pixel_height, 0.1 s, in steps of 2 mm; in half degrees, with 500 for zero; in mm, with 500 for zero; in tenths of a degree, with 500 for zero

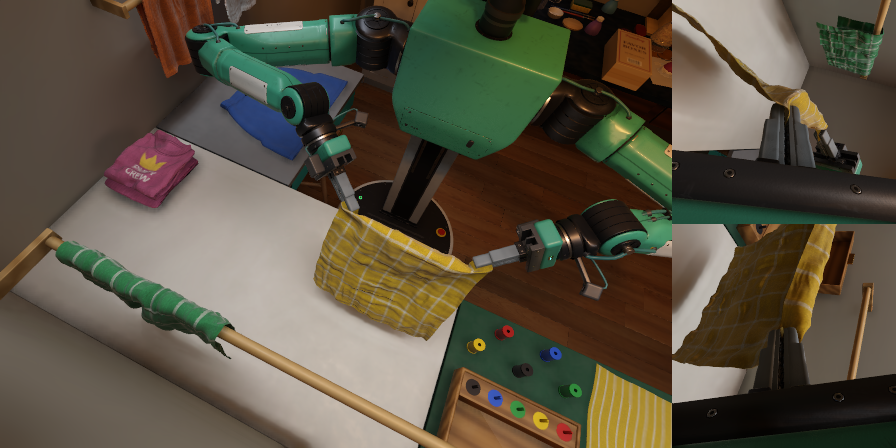R 78 550 353, 46 46 -76, 28 -89 -37, 2. L 313 551 245, -87 47 -13, -47 -88 -3, 2. Base. Camera 1664, 8 87 49, 100 -9 0

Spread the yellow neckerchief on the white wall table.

R353197559504500497502 L482254559504500499502
